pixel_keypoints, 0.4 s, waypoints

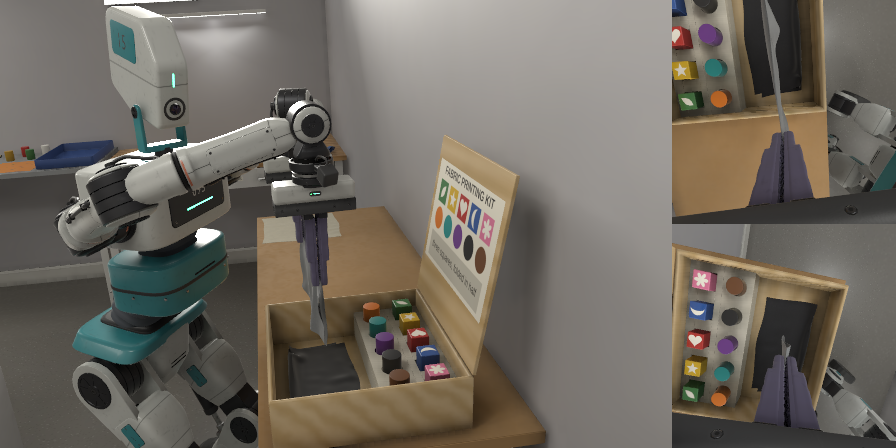R -29 88 966, 5 94 33, -98 11 -16, 2. L -67 22 1160, 4 94 33, -98 10 -16, 2. Base. Camera 642, -5 -94 -33

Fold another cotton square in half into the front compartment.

R479492466492594467476597467 L468440474468528476476527474 B500500500
